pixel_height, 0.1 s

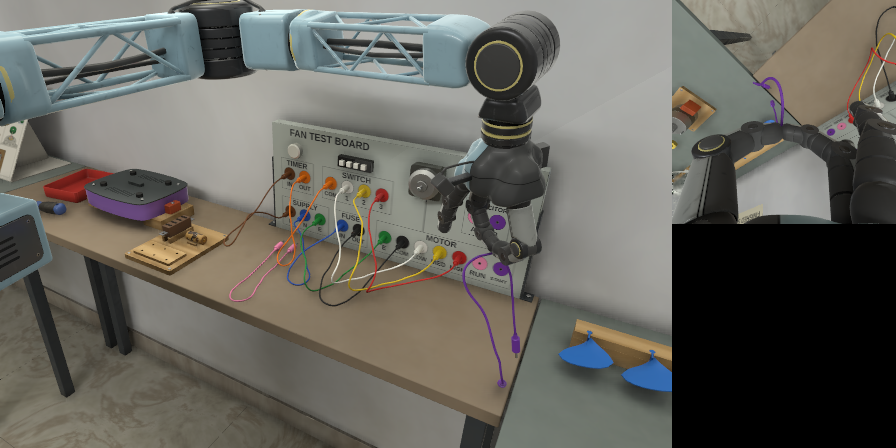R 239 343 606, 14 98 13, -32 -8 95, 0, tips 0 -13 159, 30 95 177, 0 5 162, -30 95 176. Camera 601, 1 45 89, 100 -2 0

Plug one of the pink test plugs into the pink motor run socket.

R488252242500510500500t500520486i500499500m500469473r500500500
